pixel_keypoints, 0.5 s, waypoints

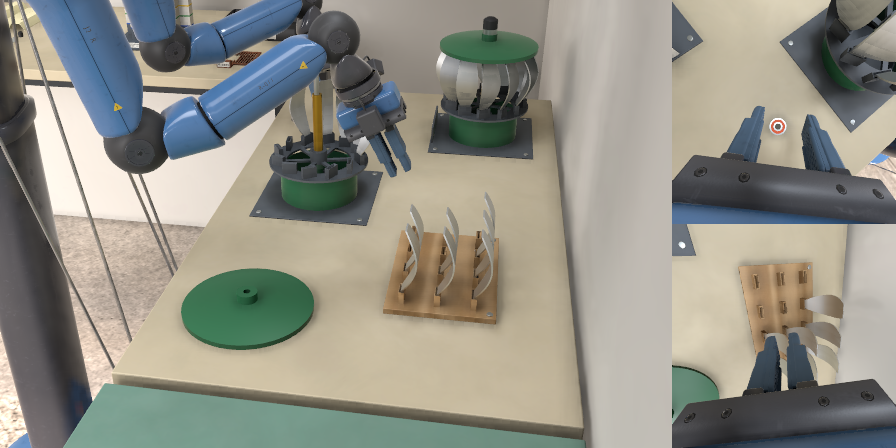R 97 -93 1294, 45 79 42, 89 -35 -28, 13. L -5 -250 1738, 27 96 5, -85 27 -45, 46. Base. Camera 750, -1 -87 -50

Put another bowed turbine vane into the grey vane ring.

R539350475562456473582445470 B500500500
